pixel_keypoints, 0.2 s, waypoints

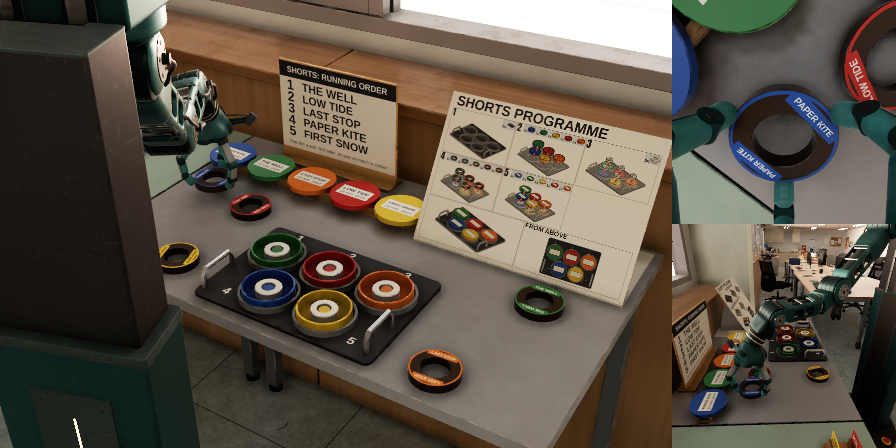R -264 -106 1891, 2 85 53, -24 52 -82, 82, tips 0 -50 152, 42 24 152, -43 25 152. Base. Camera 954, -2 -85 -53

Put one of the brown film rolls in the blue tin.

R372339494385401491371430497t500510499i486492498m514492498 B500500501
